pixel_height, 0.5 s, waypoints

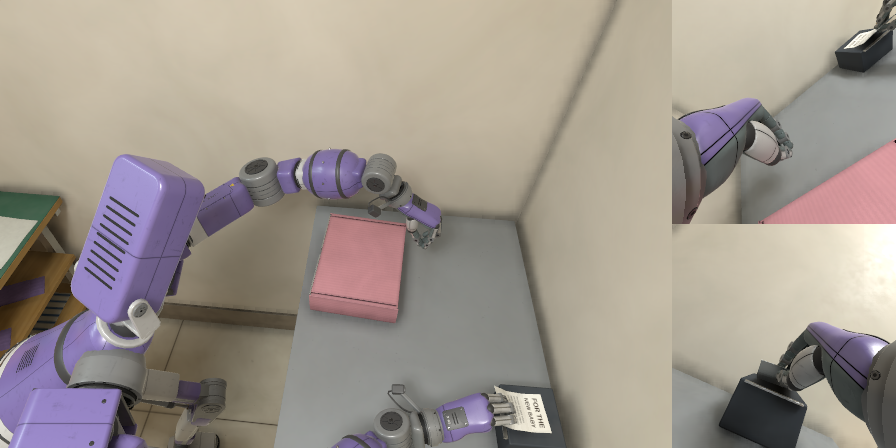R 328 894 331, 83 51 23, 53 -85 -4, 0, tips 15 43 123, 21 55 125, 4 56 125, -13 56 121. L 219 856 714, 10 99 -2, -97 11 24, 0, tips 15 -42 124, 21 -52 126, 4 -51 125, -13 -51 121. Base. Camera 1002, 1 74 67, 100 -1 0

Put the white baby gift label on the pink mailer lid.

R504403120500500502500t500505498i500496499m500498499r500500500 L421241145500500501500t500497499i500503499m500501499r500500500 B500500500
